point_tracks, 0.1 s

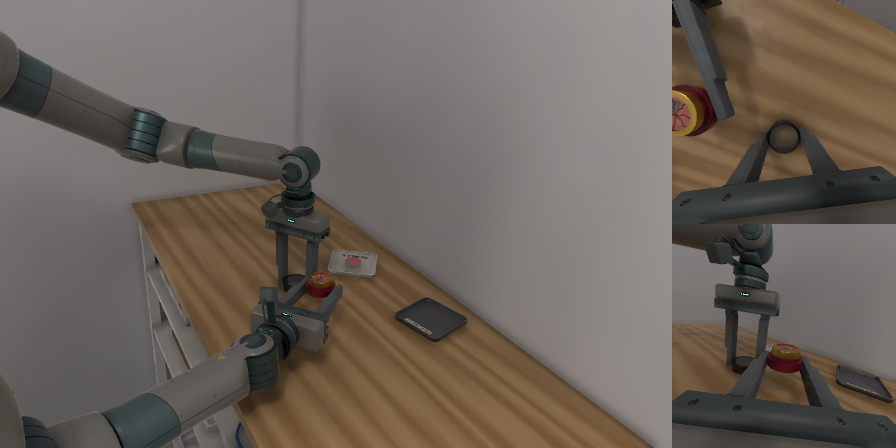R -28 126 1050, 37 -33 87, 93 20 -32, 56. L -86 123 1161, -5 91 41, -88 -23 41, 57. Base. Camera 1433, 5 -91 -41
0: (293.7, 317.2, 0.946)
1: (303.0, 283.0, 1.062)
2: (338.9, 292.2, 1.038)
10: (296.4, 229.9, 1.112)
11: (280.4, 275.3, 1.177)
12: (310.6, 285.2, 1.145)
base: (0.000, 0.000, 0.000)

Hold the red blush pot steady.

0: (293.7, 317.2, 0.946)
1: (305.2, 283.4, 1.061)
2: (336.5, 291.4, 1.039)
10: (296.4, 231.0, 1.113)
11: (282.4, 277.0, 1.176)
12: (308.7, 285.5, 1.149)
